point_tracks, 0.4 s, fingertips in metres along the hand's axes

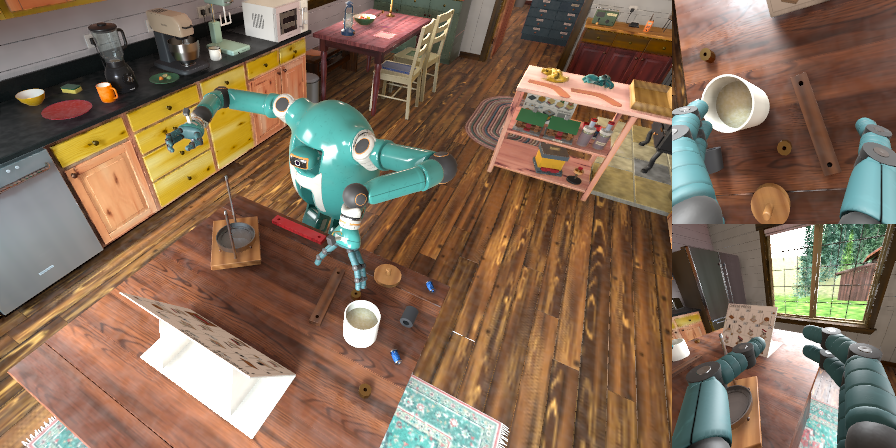R -528 -262 1241, -5 67 -74, -100 -7 0, 40, tips 0 -29 146, 12 28 147, -12 28 147. L 7 145 1061, -20 94 27, -73 -33 59, 126, tips 0 85 140, 12 -84 141, -12 -84 140. Base. Camera 1898, 3 -74 -67
0: (191.3, 128.8, 1.330)
1: (188.1, 146.3, 1.241)
2: (170.6, 145.1, 1.241)
3 thumb: (0.000, -0.029, 0.146)
4 index: (0.012, 0.028, 0.147)
5 middle: (-0.012, 0.028, 0.147)
10: (346.1, 234.3, 1.028)
11: (319.6, 263.0, 1.105)
12: (356.9, 283.7, 1.018)
13 thumb: (0.000, 0.085, 0.140)
14 index: (0.012, -0.084, 0.141)
15 middle: (-0.012, -0.084, 0.140)
base: (0.000, 0.000, 0.000)

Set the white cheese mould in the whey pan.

0: (191.2, 128.9, 1.330)
1: (188.1, 146.4, 1.241)
2: (170.4, 145.2, 1.241)
10: (369.5, 245.9, 0.993)
11: (335.1, 279.3, 1.033)
12: (385.0, 295.4, 0.992)
13 thumb: (0.000, 0.086, 0.139)
15 middle: (-0.012, -0.085, 0.140)
